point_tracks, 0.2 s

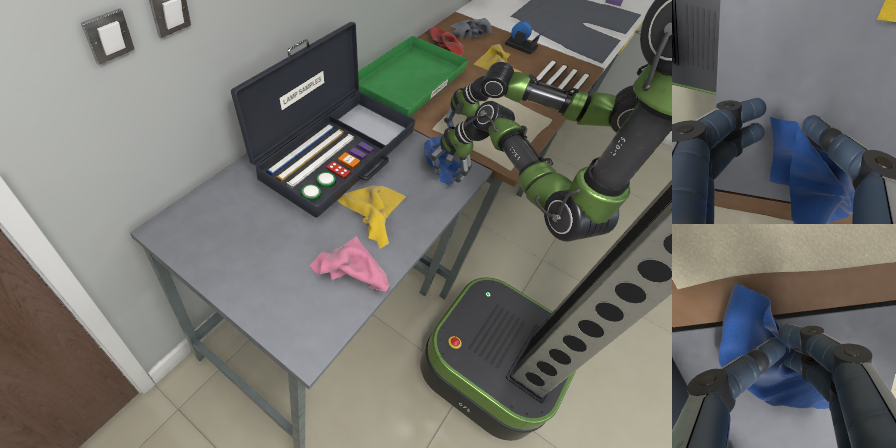R 388 -290 1424, -3 65 76, 76 51 -40, 0, tips 0 -7 145, 12 4 147, -12 4 148. L 327 -148 1298, -4 65 76, -86 -41 30, 30, tips 0 24 146, 12 -23 147, -12 -23 147. Base. Camera 1761, 5 -63 -77
0: (464.8, 101.1, 1.333)
1: (452.7, 131.8, 1.428)
2: (458.1, 134.4, 1.420)
3: (0.000, -0.007, 0.145)
4: (0.012, 0.004, 0.147)
5: (-0.012, 0.004, 0.148)
10: (456.5, 140.3, 1.206)
11: (438.3, 169.3, 1.305)
12: (454.3, 175.7, 1.290)
13: (0.000, 0.024, 0.146)
14: (0.012, -0.023, 0.147)
15: (-0.012, -0.023, 0.147)
base: (0.000, 0.000, 0.000)

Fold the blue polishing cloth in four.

0: (463.2, 100.0, 1.336)
1: (451.2, 130.7, 1.431)
2: (456.6, 133.3, 1.423)
3: (0.000, 0.004, 0.140)
4: (0.012, -0.006, 0.143)
5: (-0.012, -0.007, 0.143)
10: (461.3, 142.4, 1.230)
11: (443.7, 170.5, 1.330)
12: (459.0, 177.4, 1.312)
13: (0.000, 0.025, 0.146)
